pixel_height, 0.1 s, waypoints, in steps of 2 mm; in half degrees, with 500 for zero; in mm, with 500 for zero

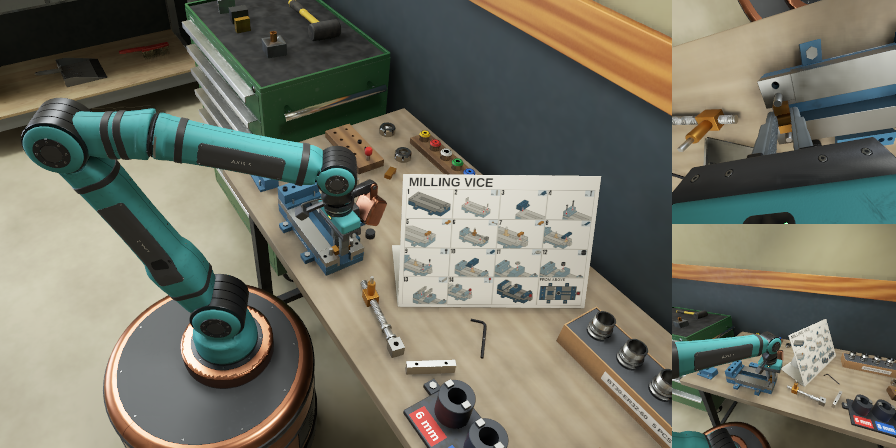R 21 965 913, 5 100 -2, -50 4 87, 19. Camera 1842, 1 70 72, 100 -1 0

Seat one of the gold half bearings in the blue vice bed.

R340248434500500500481
